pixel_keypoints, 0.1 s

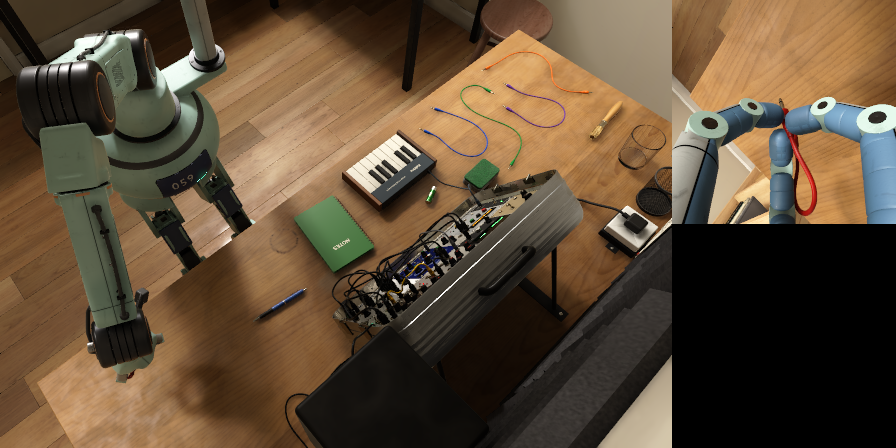R -397 247 992, -31 30 90, 75 66 3, 4, tips 0 -9 143, 10 4 133, -10 3 133. Base. Camera 1099, -3 -50 -87

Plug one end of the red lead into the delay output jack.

R313665510304672504312679506t500501498i494497496m506499496
